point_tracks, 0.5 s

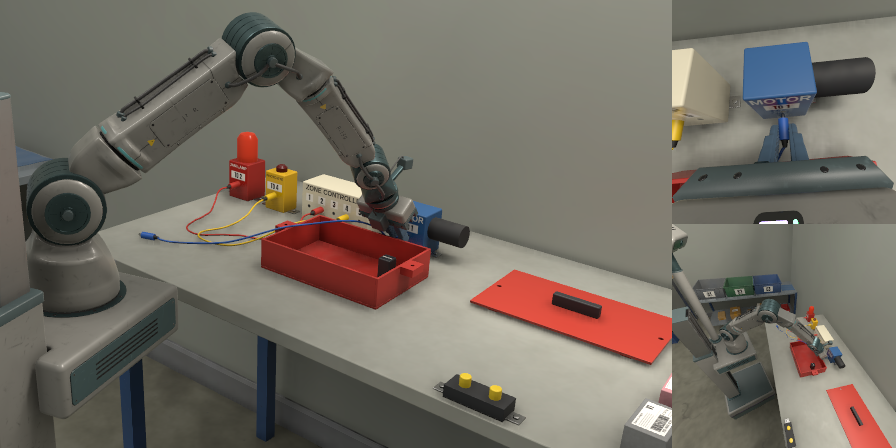R 133 27 1671, 31 61 73, 79 26 -55, 13. Base. Camera 1470, 5 -93 -36
0: (382.8, 199.6, 1.584)
1: (391.5, 233.6, 1.680)
2: (404.7, 237.8, 1.662)
base: (0.000, 0.000, 0.000)

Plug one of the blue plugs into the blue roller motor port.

0: (387.9, 197.8, 1.596)
1: (398.7, 232.4, 1.689)
2: (406.8, 235.0, 1.678)
base: (0.000, 0.000, -0.001)
